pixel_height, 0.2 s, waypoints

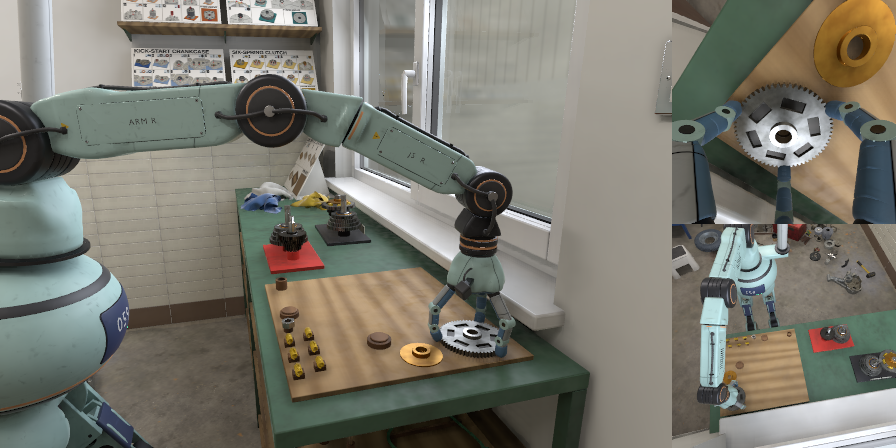R 230 379 676, 0 100 0, -50 0 86, 103, tips 0 -60 147, 51 29 146, -52 30 147. Base. Camera 403, 0 26 97, 100 2 0

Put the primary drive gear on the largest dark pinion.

R472322043500500499485t500537494i453473486m548472486 B500500500
